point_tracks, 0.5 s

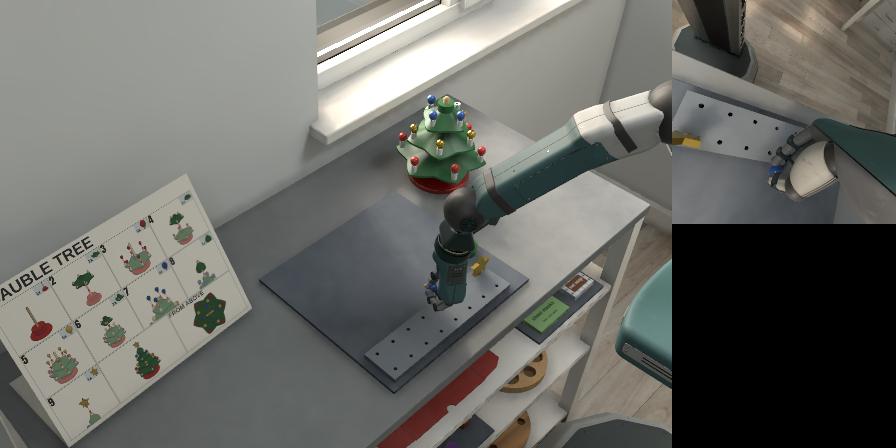R 188 121 1512, -29 16 94, 14 98 -13, 7, tips 16 35 124, 25 58 126, 5 56 125. Camera 1195, 0 -73 -68
0: (461.1, 280.3, 1.399)
1: (432.3, 279.2, 1.514)
2: (434.5, 293.4, 1.510)
3: (0.016, 0.035, 0.124)
4: (0.025, 0.058, 0.126)
5: (0.005, 0.056, 0.125)

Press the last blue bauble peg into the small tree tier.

0: (442.9, 257.8, 1.426)
1: (422.1, 266.6, 1.542)
2: (427.2, 275.6, 1.539)
3: (0.016, 0.054, 0.117)
4: (0.022, 0.047, 0.122)
5: (0.005, 0.045, 0.119)
